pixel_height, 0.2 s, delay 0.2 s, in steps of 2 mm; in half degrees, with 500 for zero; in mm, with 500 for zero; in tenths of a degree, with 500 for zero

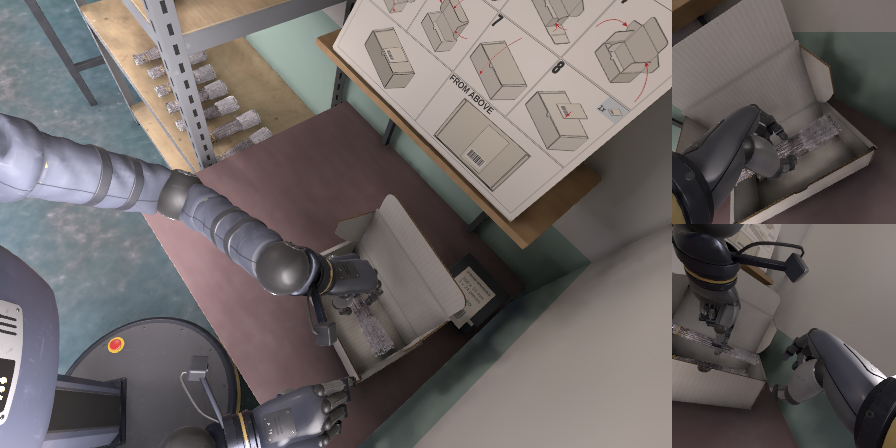R 75 610 38, 63 71 32, 71 -69 12, 25, tips 15 19 125, 15 75 125, 6 43 75, -10 40 66, -21 39 59. L 124 644 175, 20 97 -16, -90 12 -41, 17, tips 15 -24 124, 15 -67 125, 7 -45 62, -10 -43 55, -22 -42 51. Base. Camera 1528, 11 88 46, 99 -13 0

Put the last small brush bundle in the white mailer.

R334384459500500500499t500500500i499500501m500500500r500500500l500500500 L363304418497502506484t502487498i502511497m500500500r500500500l500500500 B500500500
